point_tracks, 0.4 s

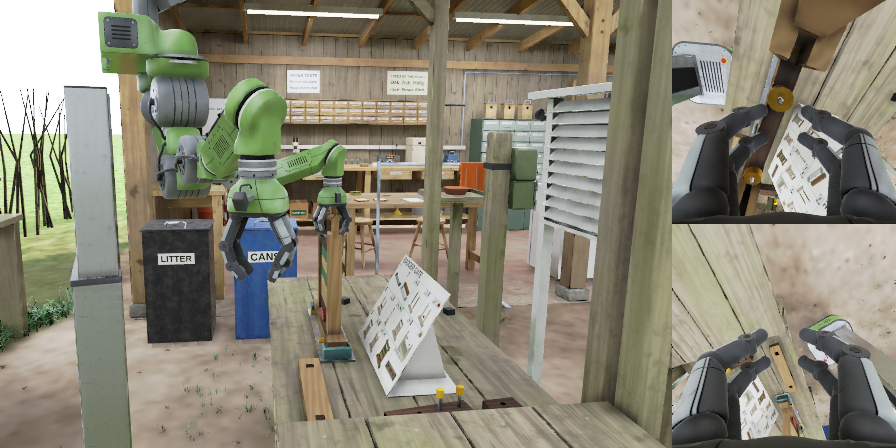R -122 74 864, 0 98 19, -99 -3 16, 34, tips 19 -25 147, 18 25 147, -18 24 146, -18 -25 147. L -13 28 1739, -1 98 18, 90 -7 43, 36, tips 18 26 146, 18 -26 146, -18 -26 146, -18 25 147. Base. Camera 1364, 1 -98 -18
0: (257.2, 194.8, 0.842)
1: (275.4, 269.5, 0.860)
2: (242.9, 267.9, 0.868)
3: (0.019, -0.025, 0.147)
4: (0.018, 0.025, 0.147)
5: (-0.018, 0.024, 0.146)
6: (-0.018, -0.025, 0.147)
10: (331.4, 194.9, 1.717)
11: (338.9, 231.0, 1.751)
12: (323.2, 232.3, 1.726)
13: (0.018, 0.026, 0.146)
14: (0.018, -0.026, 0.146)
15: (-0.018, -0.026, 0.146)
16: (-0.018, 0.025, 0.147)
base: (0.000, 0.000, 0.000)

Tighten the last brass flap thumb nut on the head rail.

0: (257.2, 194.6, 0.842)
1: (275.4, 269.3, 0.860)
2: (242.9, 267.8, 0.868)
5: (-0.018, 0.025, 0.146)
6: (-0.018, -0.024, 0.147)
10: (331.3, 189.2, 1.714)
11: (338.8, 225.5, 1.748)
12: (323.1, 226.7, 1.724)
13: (0.018, 0.027, 0.147)
14: (0.018, -0.027, 0.146)
15: (-0.018, -0.026, 0.147)
16: (-0.018, 0.026, 0.147)
base: (0.000, 0.000, 0.001)
